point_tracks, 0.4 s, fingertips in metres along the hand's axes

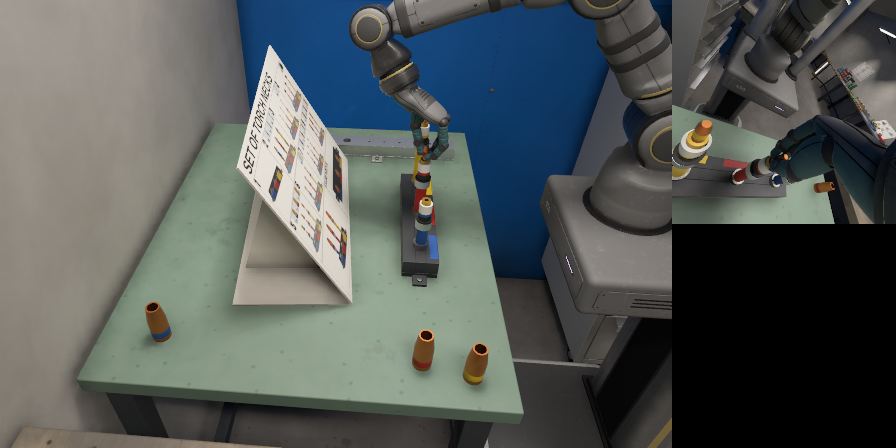R 151 -123 858, 0 76 65, 82 37 -44, 2, tips 13 32 104, 20 45 105, 5 48 105. Base. Camera 627, 0 -77 -64
0: (433.3, 82.5, 0.780)
1: (418.8, 147.6, 0.863)
2: (430.7, 151.7, 0.853)
3 thumb: (0.013, 0.032, 0.104)
4 index: (0.020, 0.045, 0.105)
5 middle: (0.005, 0.048, 0.105)
base: (0.000, 0.000, 0.000)

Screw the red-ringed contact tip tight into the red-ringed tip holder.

0: (433.8, 82.3, 0.780)
1: (423.2, 146.3, 0.865)
2: (426.6, 152.6, 0.850)
3 thumb: (0.014, 0.039, 0.103)
4 index: (0.019, 0.041, 0.104)
5 middle: (0.005, 0.044, 0.104)
